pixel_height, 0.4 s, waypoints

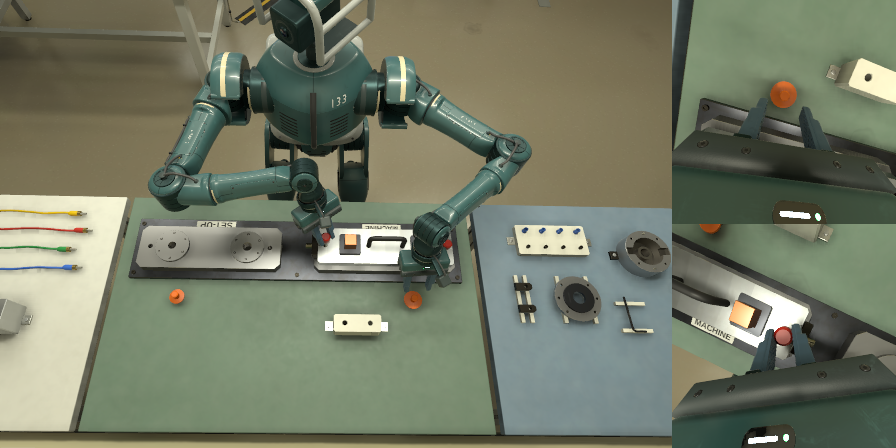R 2 979 426, 23 93 -30, -80 0 -60, 23. L 235 1015 311, 2 95 -31, -100 -1 -9, 46. Base. Camera 1099, 3 90 43, 100 -3 0

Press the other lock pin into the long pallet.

R324238108500500500478 B500500500
